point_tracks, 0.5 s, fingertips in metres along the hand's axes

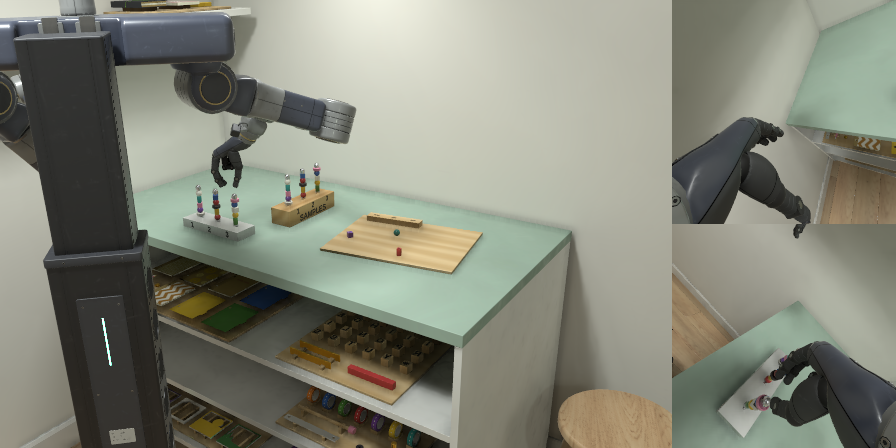R -293 -114 1788, 2 93 36, -93 -11 35, 24, tips 15 27 124, 24 66 125, 7 67 126, -10 40 66, -21 39 60. L -712 -169 1703, 2 93 36, 17 35 -92, 96, tips 15 12 123, 21 -106 124, 4 -106 125, -13 -107 122, -28 -104 102. Base. Camera 683, -2 -93 -36
0: (224.1, 138.3, 1.745)
1: (235.0, 181.9, 1.781)
2: (220.9, 180.5, 1.796)
3 thumb: (0.015, 0.027, 0.124)
4 index: (0.024, 0.066, 0.125)
5 middle: (0.007, 0.067, 0.126)
6 ring: (-0.010, 0.040, 0.066)
7 little: (-0.021, 0.039, 0.060)
10: (53.7, 112.4, 1.660)
11: (56.9, 164.1, 1.650)
12: (66.3, 152.7, 1.757)
13 thumb: (0.015, 0.012, 0.123)
14 index: (0.021, -0.106, 0.124)
15 middle: (0.004, -0.106, 0.125)
16 ring: (-0.013, -0.107, 0.122)
17 little: (-0.028, -0.104, 0.102)
base: (0.000, 0.000, 0.000)

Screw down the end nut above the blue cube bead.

0: (214.7, 136.0, 1.767)
1: (226.5, 178.4, 1.809)
2: (210.5, 178.6, 1.810)
3 thumb: (0.015, 0.028, 0.125)
5 middle: (0.007, 0.066, 0.126)
6 ring: (-0.010, 0.040, 0.065)
10: (53.7, 112.5, 1.661)
11: (56.9, 164.1, 1.650)
12: (66.4, 152.8, 1.757)
